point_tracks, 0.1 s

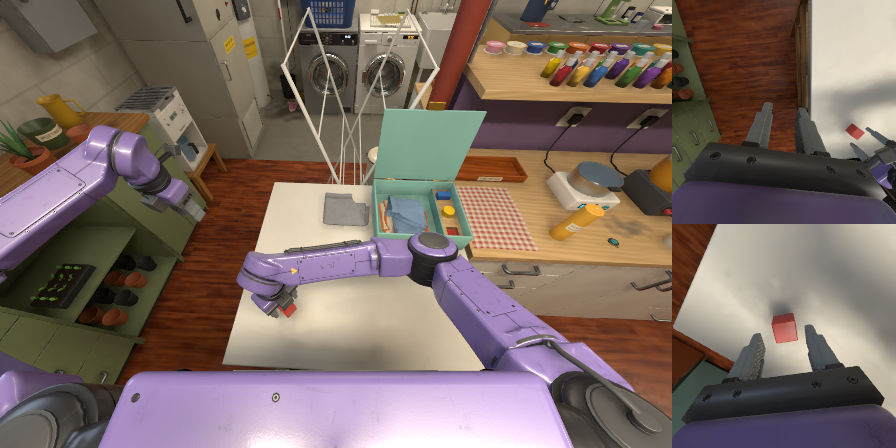R -143 214 607, 0 57 82, 65 -62 43, 57. L -374 -29 580, 4 46 89, 95 26 -17, 33. Base. Head 0 55. Camera 687, 0 -57 -82
0: (272.0, 286.8, 0.509)
1: (271.3, 313.1, 0.590)
2: (292.8, 291.1, 0.624)
10: (156.3, 183.0, 0.474)
11: (199.4, 214.4, 0.576)
12: (182.2, 209.3, 0.585)
base: (0.000, 0.000, 0.000)
head: (-0.001, 0.959)

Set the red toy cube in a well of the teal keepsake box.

0: (272.0, 287.5, 0.510)
1: (271.0, 313.6, 0.592)
2: (292.5, 291.7, 0.625)
10: (156.6, 182.9, 0.474)
11: (199.6, 214.3, 0.576)
12: (182.4, 209.2, 0.585)
head: (0.001, 0.959)
